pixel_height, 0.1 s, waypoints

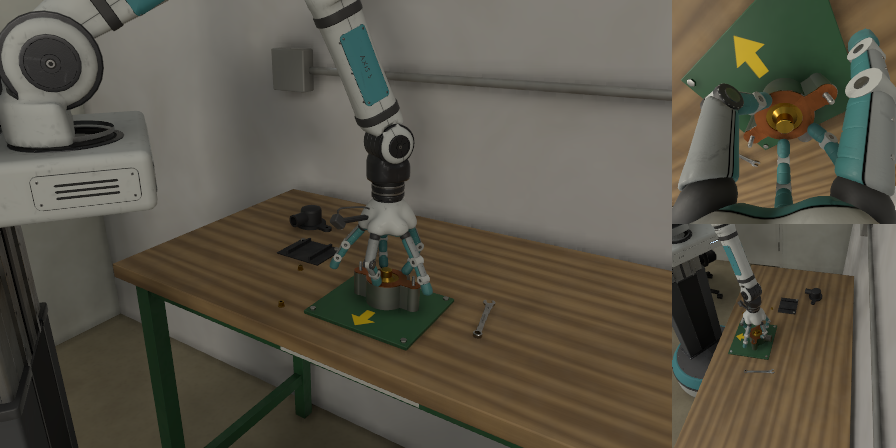R 92 474 945, 1 100 0, 55 -1 83, 62, tips 0 -37 146, 98 -32 140, 24 32 146, -24 32 147, -99 -32 140. Base. Camera 546, 0 37 93, 100 1 0

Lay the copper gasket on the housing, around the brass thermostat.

R386270071500500500513t500490501i512496492m503505500r498504500l486496489 B500501500
